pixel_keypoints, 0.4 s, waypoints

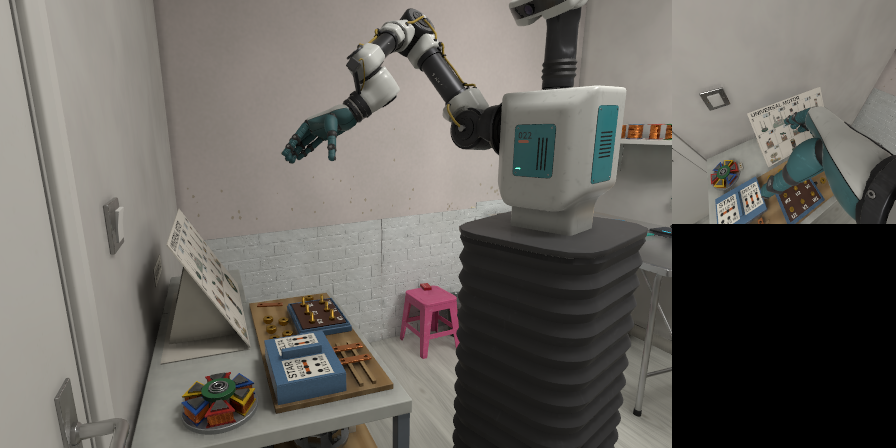R -59 -153 929, -32 89 -33, -87 -13 48, 96, tips 15 -12 123, 21 106 124, 4 106 125, -13 107 122, -28 104 102. Base. Camera 493, -3 -97 -23

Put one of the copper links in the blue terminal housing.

R490330499490397506455393494i495500500m502439454r502434454l507433476 B500500500
